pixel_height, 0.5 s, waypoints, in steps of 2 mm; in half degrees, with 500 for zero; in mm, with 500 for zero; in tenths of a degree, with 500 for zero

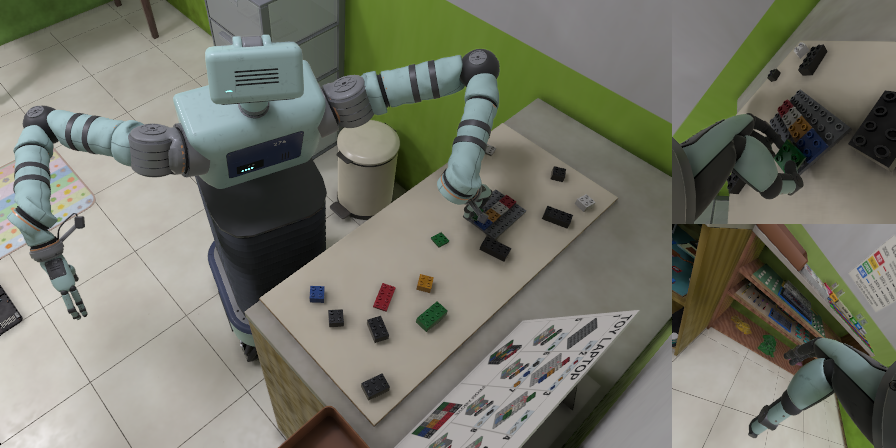R -576 1068 603, 0 100 0, 41 0 -91, 81, tips 13 -10 103, 18 89 104, 3 90 105. L 338 1040 819, 0 100 0, -71 0 -70, 11, tips 15 -23 91, 15 -56 91, 5 -37 57. Base. Camera 1892, 0 80 60, 100 0 0

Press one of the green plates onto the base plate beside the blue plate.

R077295411499500501500 L471213422500500500489t500493498i501508497m500500501 B500500500
